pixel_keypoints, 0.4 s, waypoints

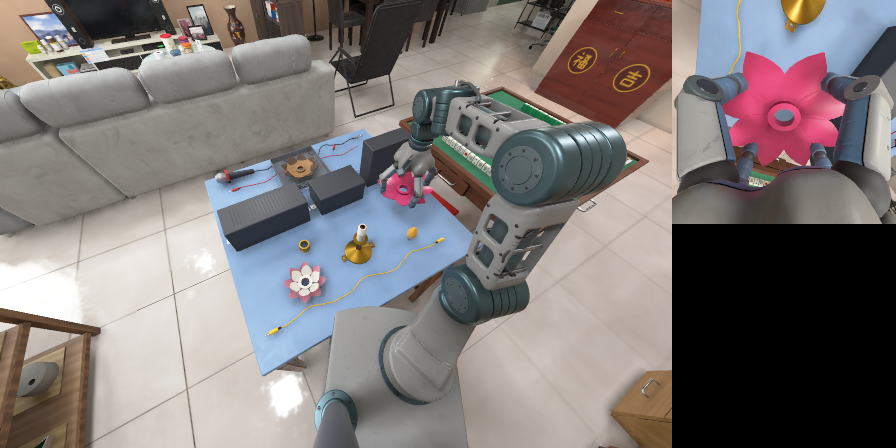R 219 -119 717, 1 56 83, -17 -82 55, 120, tips 0 -69 157, 69 0 158, 0 70 158, -69 0 158. Base. Head 8 56. Camera 746, 0 -56 -83

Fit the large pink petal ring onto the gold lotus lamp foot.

R546432418554496441525456419t500508501i485500501m500486500r515500501 B500500500 E499499
